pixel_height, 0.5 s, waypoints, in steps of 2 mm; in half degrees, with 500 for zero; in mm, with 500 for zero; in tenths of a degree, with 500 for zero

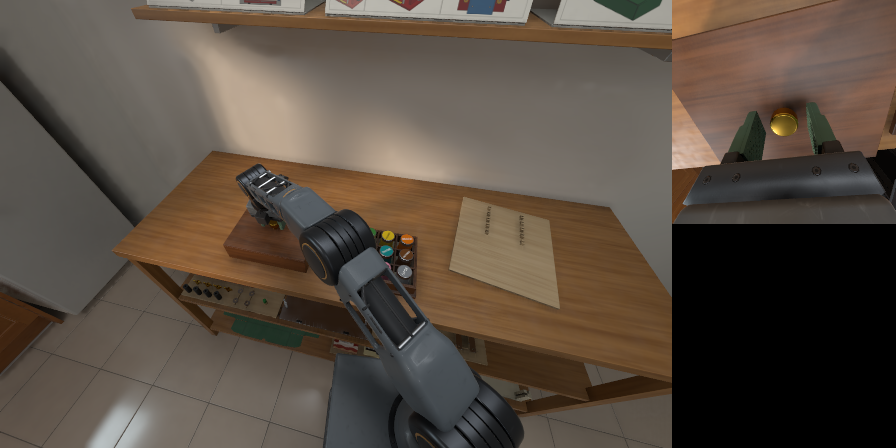R -196 591 534, 4 98 17, 97 0 -23, 52. Base. Camera 1569, 0 75 66, 100 0 0

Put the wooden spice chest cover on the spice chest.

R273222484500500500448 B500500500
